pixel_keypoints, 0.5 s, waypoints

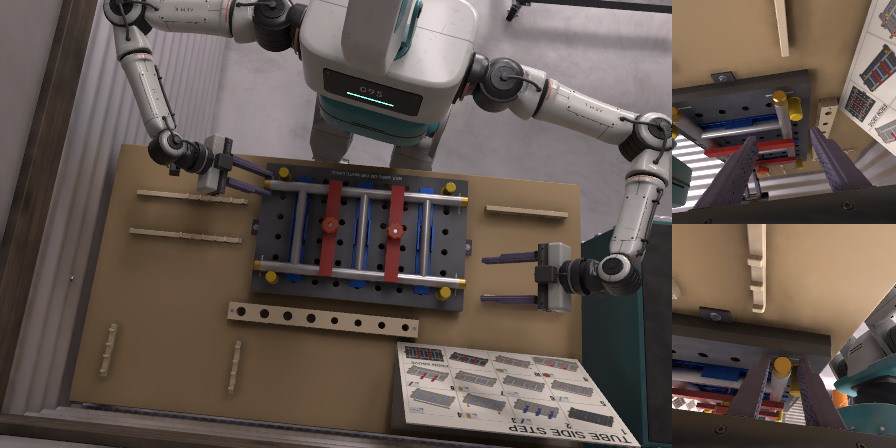R -173 -99 1295, 71 24 67, 10 -97 24, 36. L 325 119 1137, -70 10 70, -10 97 -24, 70. Base. Camera 2110, -1 -24 -97

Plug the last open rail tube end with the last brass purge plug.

R374406467416450468420410471 L705579499650613500651551500 B500500500
